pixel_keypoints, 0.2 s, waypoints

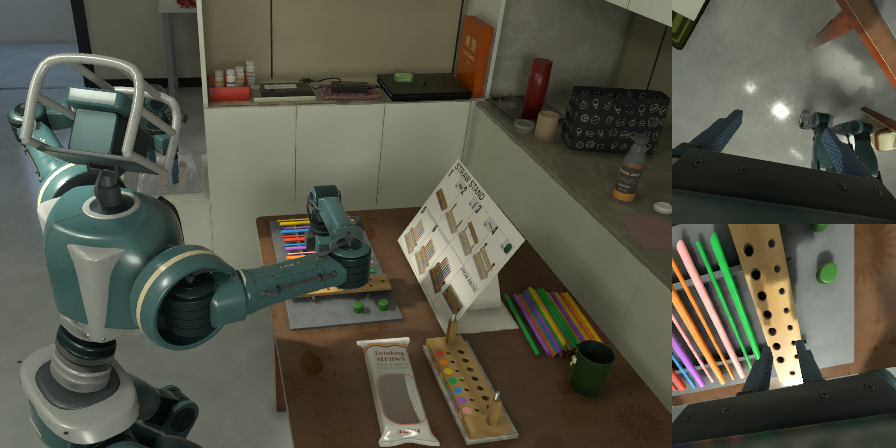R -35 117 1587, -5 85 52, 19 52 -83, 33. L -473 -144 1723, -4 85 52, 67 41 -62, 110. Base. Camera 1766, 4 -85 -52

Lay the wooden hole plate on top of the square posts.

R487515505483560514488590495 B500500500
